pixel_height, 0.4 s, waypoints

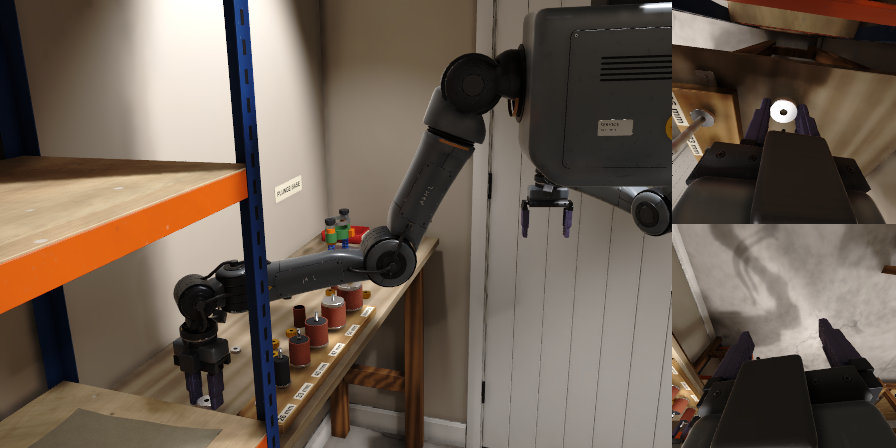R 533 487 1556, 0 100 0, 99 0 -13, 94. L -270 634 1040, 0 100 0, -90 0 43, 38. Base. Camera 668, -1 27 96, 100 4 0

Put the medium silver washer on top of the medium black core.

R544231180 L262339111500519500491 B500500500
